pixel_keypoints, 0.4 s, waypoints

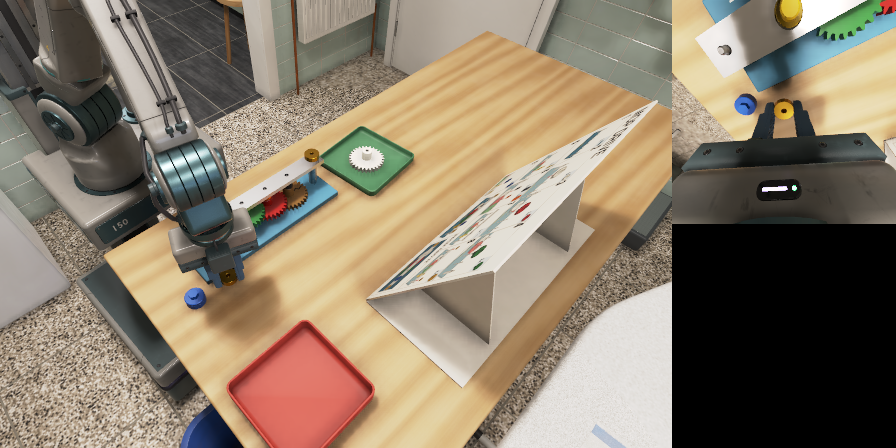R -172 82 670, 0 62 78, 92 -31 25, 25. Base. Camera 617, 1 -63 -78

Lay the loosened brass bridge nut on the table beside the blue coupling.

R376512514387582517399576507 B500500500
